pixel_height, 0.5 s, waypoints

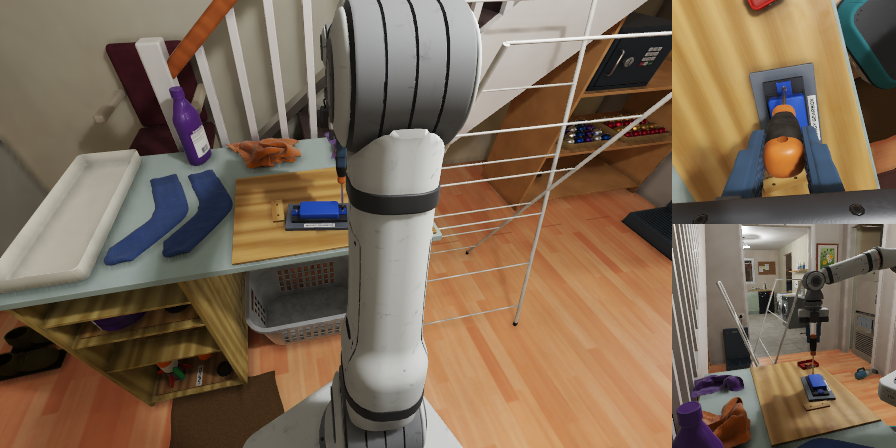R 13 373 594, 1 100 -1, -5 -1 -100, 27. Camera 568, 0 70 71, 100 0 0

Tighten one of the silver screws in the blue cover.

R342157191501623498491
